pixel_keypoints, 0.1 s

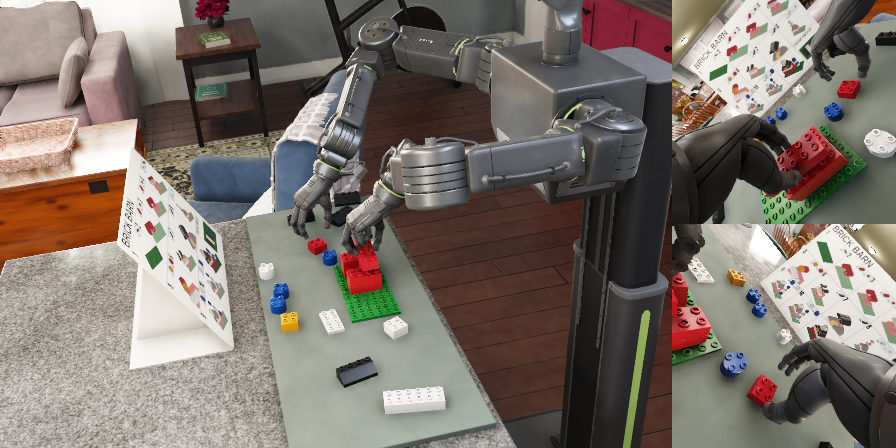R -45 10 1572, 10 86 50, -85 33 -42, 44, tips 13 11 104, 20 68 105, 5 68 105, -9 34 55, -18 32 50. L 58 46 1429, 10 86 50, 98 -16 8, 26, tips 12 -20 104, 19 -59 105, 5 -59 105, -8 -36 47, -18 -35 43. Base. Camera 853, -9 -86 -50

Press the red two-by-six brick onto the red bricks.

R472432499491498499466513499t500500500i500500500m500500500r500500500l501500500 L524456506536533506522537506t502477492i499512497m500511496r500500500l500500500 B500500500
